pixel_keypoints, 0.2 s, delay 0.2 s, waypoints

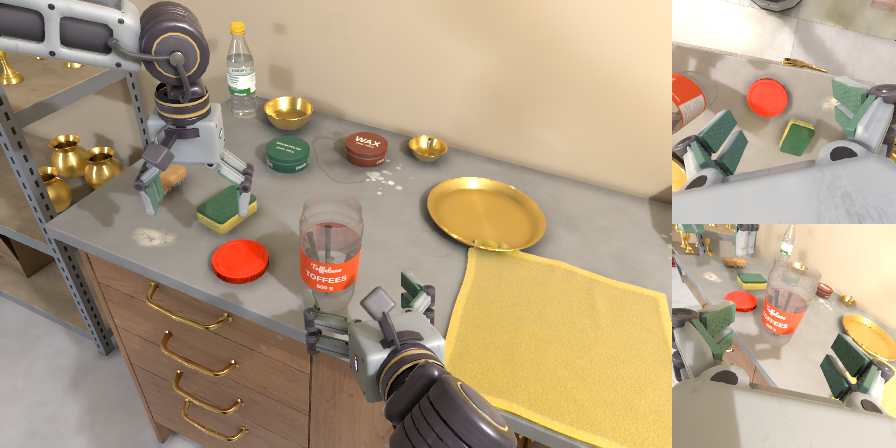R 27 90 579, -28 -34 90, 96 -15 24, 112. L -194 -27 681, -5 76 65, -100 -1 -7, 112. Camera 1480, 5 -76 -65

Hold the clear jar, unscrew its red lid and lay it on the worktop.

done
